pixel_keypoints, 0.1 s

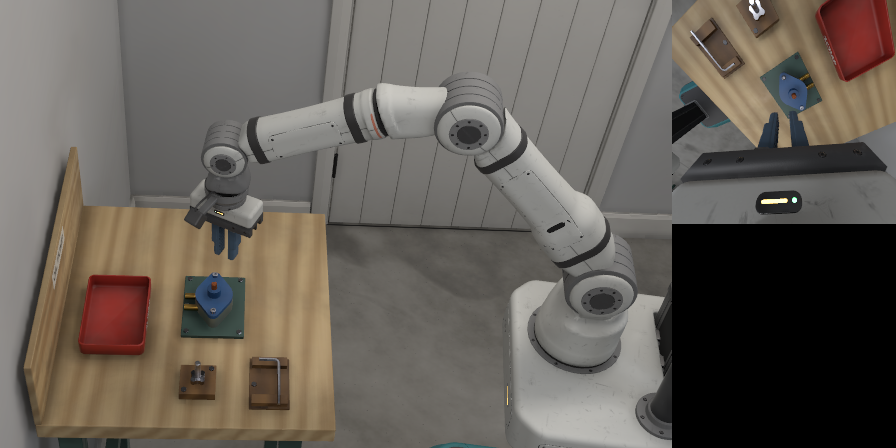R -185 42 1735, -8 70 71, -91 -34 24, 15. Camera 1427, 9 -71 -70

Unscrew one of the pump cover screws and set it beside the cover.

R378479500387562499369550500
